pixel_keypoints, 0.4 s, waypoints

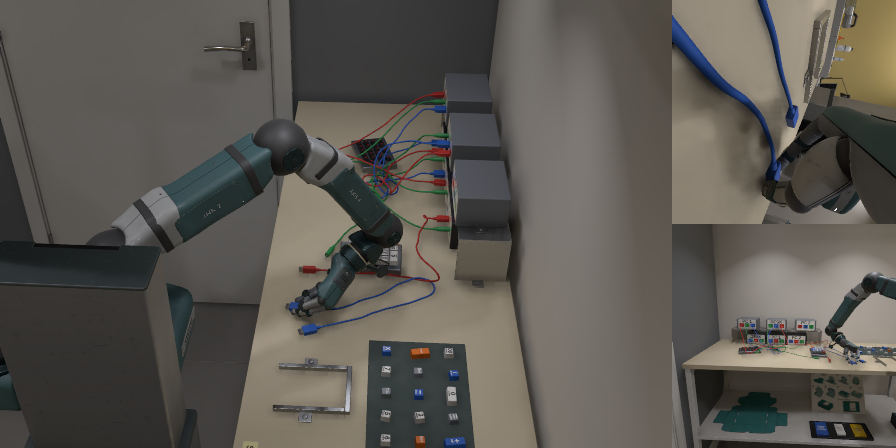R -77 169 1727, -79 38 48, -19 60 -78, 8, tips 15 30 124, 15 61 126, 6 44 67. Base. Camera 1184, 0 -80 -60

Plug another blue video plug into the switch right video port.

R508588499464614497462623500t501509498i501492498m500500497 B500500500
